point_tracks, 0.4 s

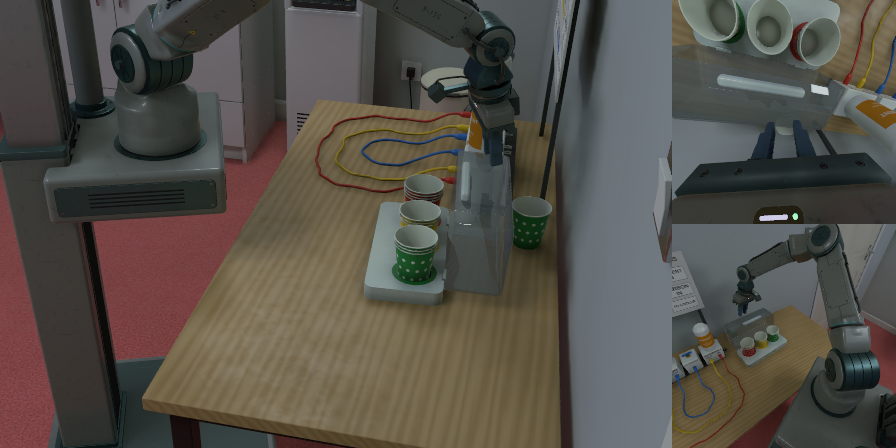R 273 -124 1421, 17 73 66, -15 -64 75, 25. Base. Camera 856, 2 -85 -53
0: (489.0, 93.8, 1.342)
1: (496.2, 159.3, 1.403)
2: (488.4, 144.3, 1.438)
base: (0.000, 0.000, 0.000)

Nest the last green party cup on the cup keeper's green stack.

0: (538.3, 117.4, 1.357)
1: (538.2, 182.7, 1.417)
2: (532.0, 167.2, 1.452)
